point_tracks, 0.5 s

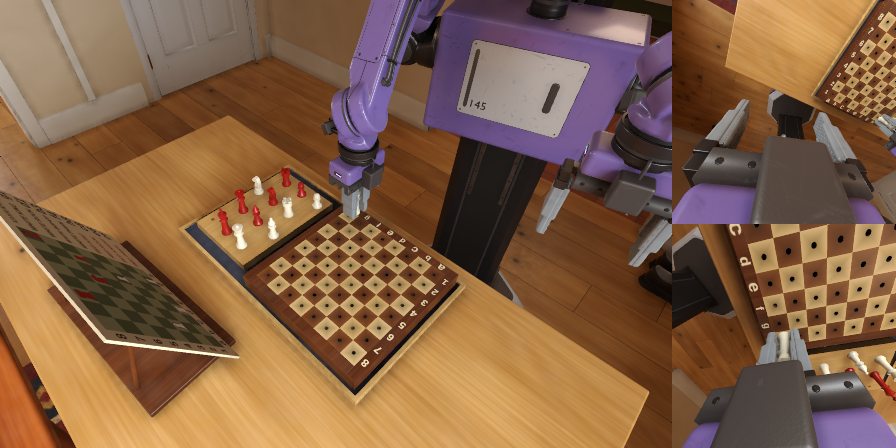R 37 -33 795, 0 69 73, -70 51 -49, 19. L 307 13 498, 0 69 72, -87 -36 34, 94. Camera 640, 0 -69 -72
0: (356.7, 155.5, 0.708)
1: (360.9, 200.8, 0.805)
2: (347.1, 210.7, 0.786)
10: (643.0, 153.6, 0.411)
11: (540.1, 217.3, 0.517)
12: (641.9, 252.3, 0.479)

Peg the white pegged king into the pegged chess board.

0: (361.9, 162.5, 0.719)
1: (362.6, 208.8, 0.811)
2: (355.7, 213.9, 0.801)
10: (642.8, 153.8, 0.411)
11: (539.9, 217.5, 0.517)
12: (641.7, 252.4, 0.479)
